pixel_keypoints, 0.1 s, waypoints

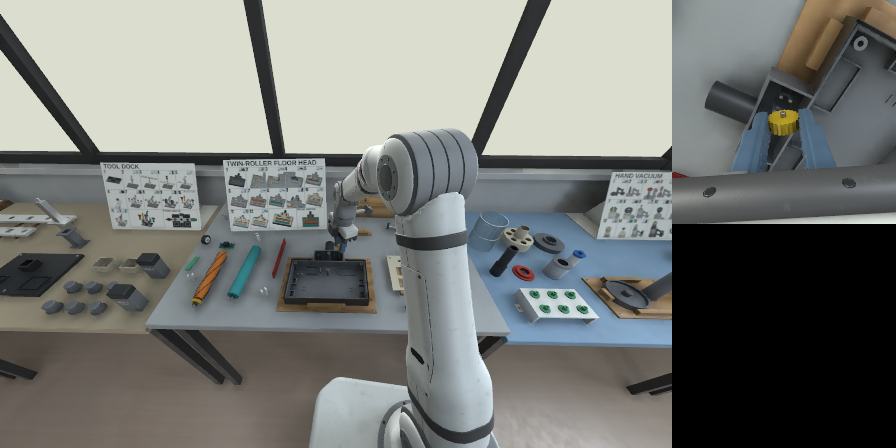R 13 79 793, -8 74 66, 48 61 -63, 25. Base. Camera 678, 0 -75 -66

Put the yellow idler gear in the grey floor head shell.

R493499468490531469492542474 B500500500
